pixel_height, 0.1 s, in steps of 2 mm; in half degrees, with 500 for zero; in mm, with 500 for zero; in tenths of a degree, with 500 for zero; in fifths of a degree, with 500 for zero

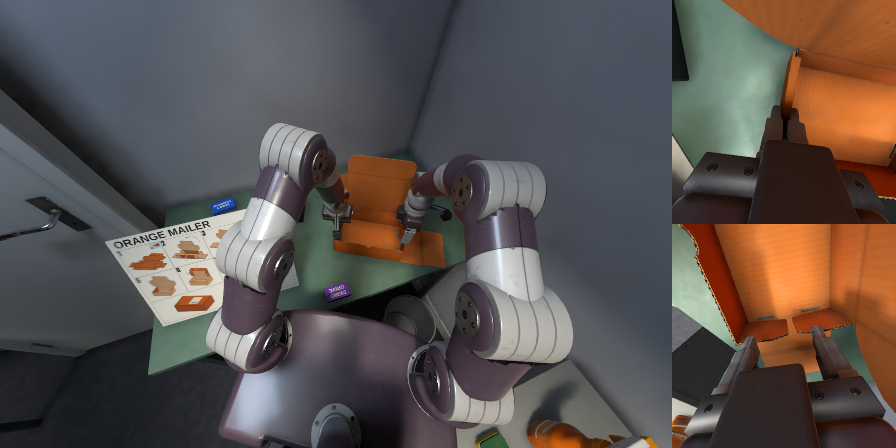R 235 637 427, 1 100 3, 18 -3 98, 70. L 10 671 488, 6 96 28, 98 -1 -19, 9. Base. Head 12 54. Camera 1520, 0 81 58, 100 0 0

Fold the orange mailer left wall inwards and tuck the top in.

R404230441500500500500 L338222424500500500536 B500500500
